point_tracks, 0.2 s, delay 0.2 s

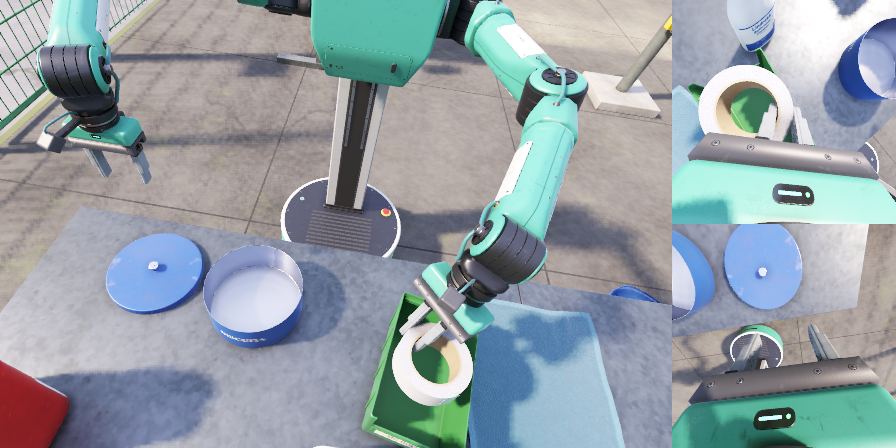R -407 -99 715, -9 62 78, -99 -16 2, 70. L 127 182 600, -49 71 51, -51 -71 48, 21. Camera 755, 9 -62 -78
0: (98.7, 120.0, 0.621)
1: (147.0, 175.5, 0.715)
2: (101.7, 168.3, 0.716)
10: (462.2, 289.4, 0.538)
11: (405.4, 324.2, 0.610)
12: (421.1, 345.9, 0.590)

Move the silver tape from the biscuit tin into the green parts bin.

0: (98.7, 119.9, 0.621)
1: (147.1, 175.3, 0.714)
2: (101.8, 168.2, 0.716)
10: (471.3, 295.7, 0.536)
11: (417.5, 335.7, 0.603)
12: (425.3, 346.3, 0.593)
